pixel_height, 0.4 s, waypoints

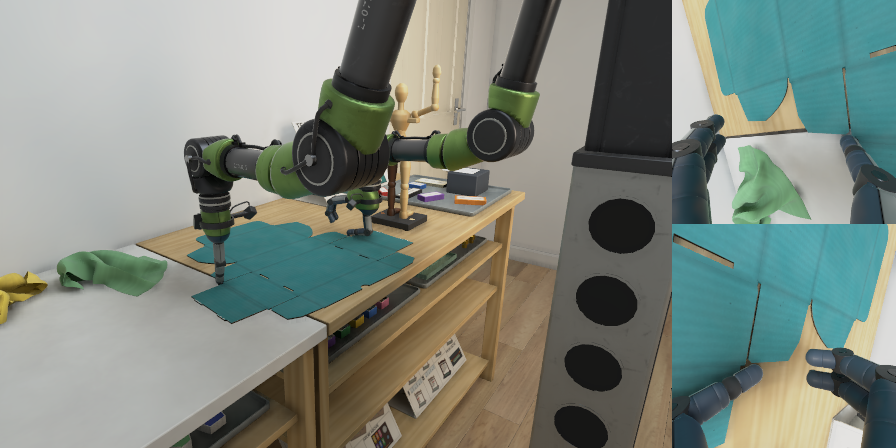R 7 417 1185, -56 79 26, -72 -61 32, 40, tips 0 -29 129, 12 29 130, -12 29 130. L -273 376 930, -27 79 55, 34 62 -71, 126, tips 0 71 147, 12 -71 147, -12 -71 147. Base. Camera 436, 0 32 95, 100 1 0

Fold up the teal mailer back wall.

R343233019500490500505t500495502i500500500m500500500 L220265055501490500501t500507497i500500500m500500500 B500501500
